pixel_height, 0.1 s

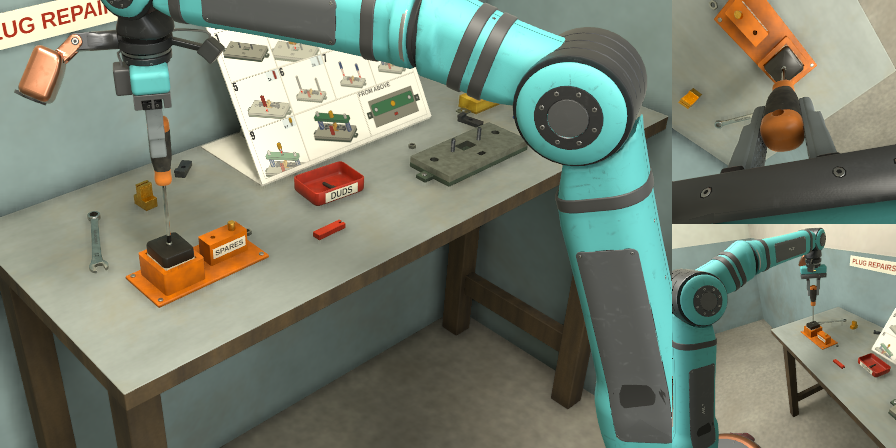R -240 570 1099, 0 100 0, 21 0 -98, 30. Base. Camera 801, 0 54 84, 100 0 0

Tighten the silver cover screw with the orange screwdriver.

R156143226500543500491 B500500500
